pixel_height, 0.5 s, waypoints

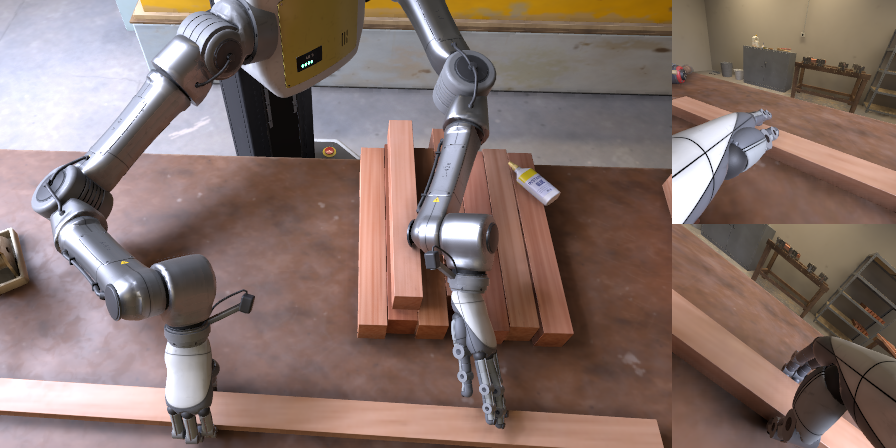R -204 881 238, 0 100 -7, -2 -7 -100, 45, tips 14 21 134, 25 83 135, 6 83 136, -12 83 131. L 164 863 287, -52 73 -43, -59 6 80, 40, tips 30 -104 101, 29 -155 105, 5 -165 110, -19 -157 105. Camera 899, 0 83 56, 100 0 0

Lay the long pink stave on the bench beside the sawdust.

R209406024500498500485t503541485i498470492m501483496r500493499 L438373045501501502499t499501501i500501500r497502501
